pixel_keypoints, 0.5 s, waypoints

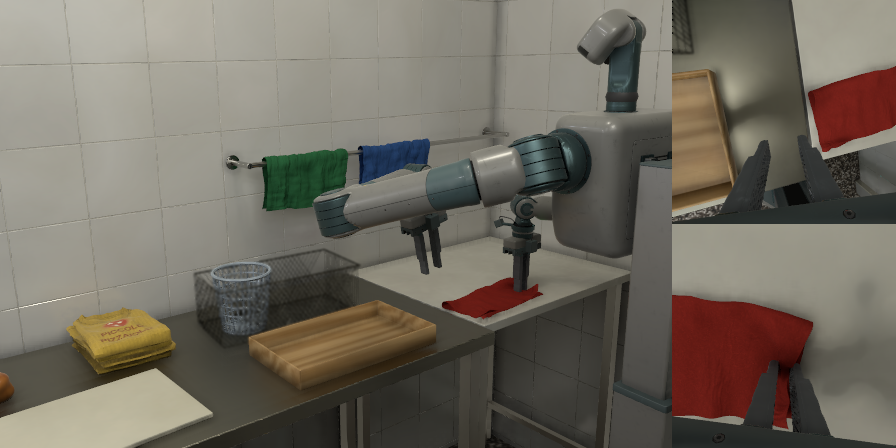R 580 198 2074, 3 97 24, 80 -17 58, 16. L 261 116 1813, 19 92 35, 79 -35 50, 37. Base. Camera 710, -2 -97 -24

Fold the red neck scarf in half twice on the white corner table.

R683540498678596500684593497 L587502500 B500500500
